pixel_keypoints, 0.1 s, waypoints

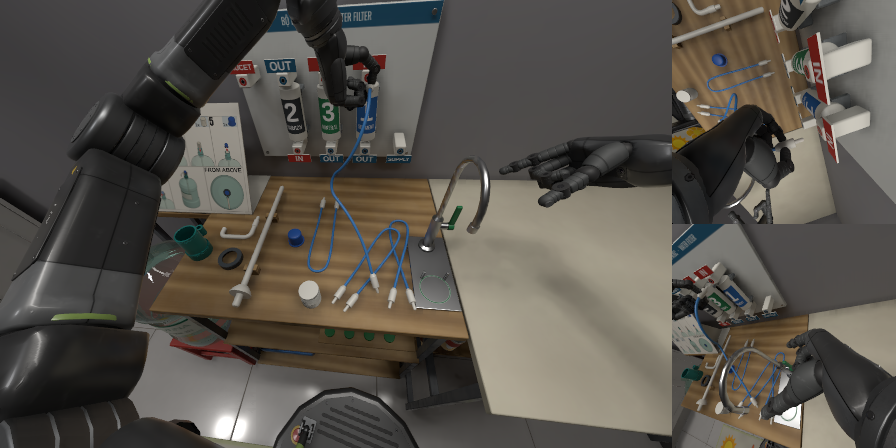R 294 -64 348, -82 39 41, 15 -54 83, 72, tips 15 -12 123, 15 106 124, 6 44 74, -10 40 66, -21 39 60. L 72 -258 431, 89 1 46, 37 -61 -70, 2, tips 17 -34 107, 18 -57 109, 6 -45 63, -10 -42 56, -22 -42 51. Base. Head 18 39. Camera 481, -6 -66 -75

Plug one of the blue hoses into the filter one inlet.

R791374500704455506673422495t500500500i500500500m500500500r500500500l500500500 L481269513539291524535305513t503478485i506524482m500500500r500501501l500500500 B500500500 E496498
